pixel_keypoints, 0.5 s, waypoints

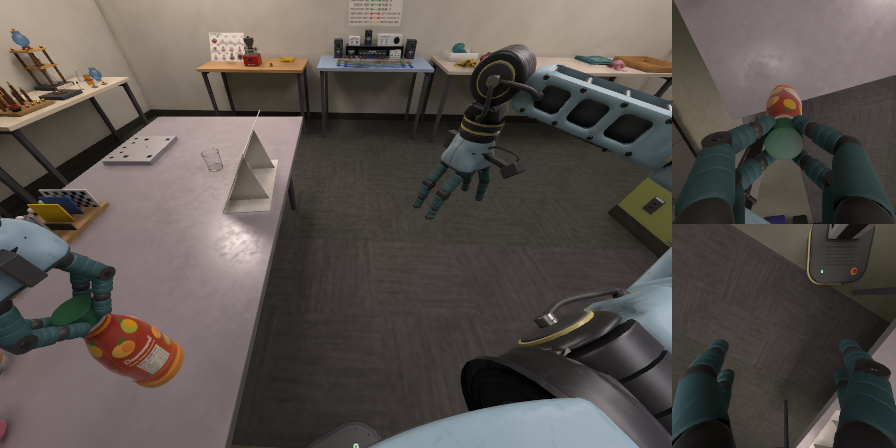R 234 -52 493, 0 71 70, -90 30 -31, 112, tips 19 -66 131, 19 66 131, -19 66 131, -19 -66 131. L -308 107 287, 0 71 70, 28 -67 69, 15, tips 19 16 130, 19 -16 130, -19 -13 129, -19 12 130. Base. Camera 1425, 0 -71 -70

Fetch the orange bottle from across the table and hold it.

R635378502 L141533498251618481233642517t498476489i504537473m504528484r505472484 B487505494
